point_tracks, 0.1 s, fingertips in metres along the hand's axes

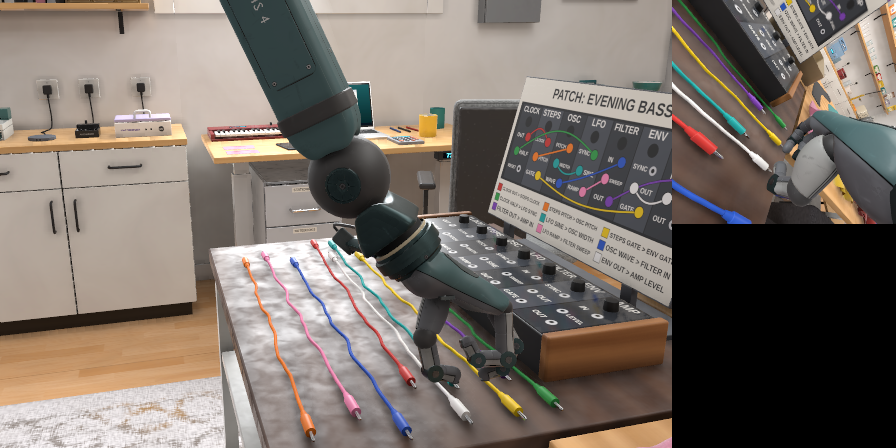R 131 158 647, 4 100 2, 99 -5 15, 8, tips 18 31 106, 18 63 108, 6 43 74. Camera 1188, -1 -96 -28
0: (464.9, 262.3, 0.645)
1: (456.1, 386.7, 0.645)
2: (483.4, 384.3, 0.650)
3 thumb: (0.018, 0.031, 0.106)
4 index: (0.018, 0.063, 0.108)
5 middle: (0.006, 0.043, 0.074)

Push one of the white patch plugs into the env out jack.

0: (460.5, 273.7, 0.652)
1: (451.7, 396.5, 0.653)
2: (478.8, 394.1, 0.657)
4 index: (0.018, 0.064, 0.108)
5 middle: (0.006, 0.044, 0.074)
